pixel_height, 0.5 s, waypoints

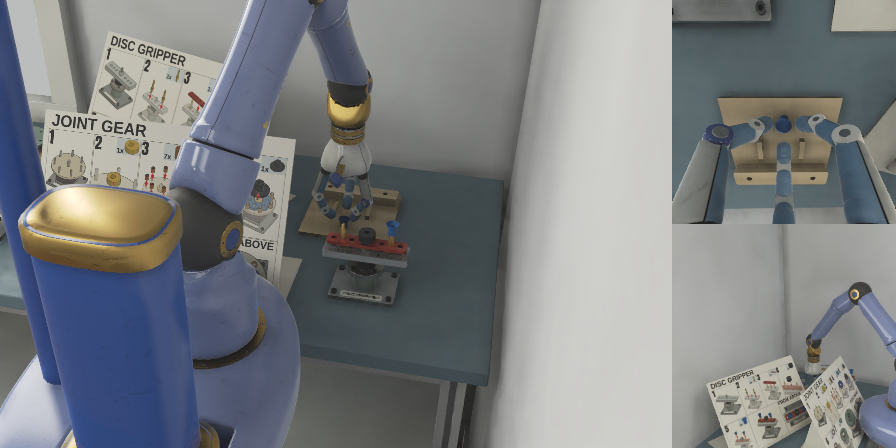R 33 810 1237, -1 100 0, -74 -1 67, 31, tips 0 -23 147, 20 12 147, -20 12 147. Base. Camera 860, 1 56 83, 100 -2 0

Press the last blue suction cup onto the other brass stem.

R343219026500501499501t500500500i500500499m500500500 B500500500
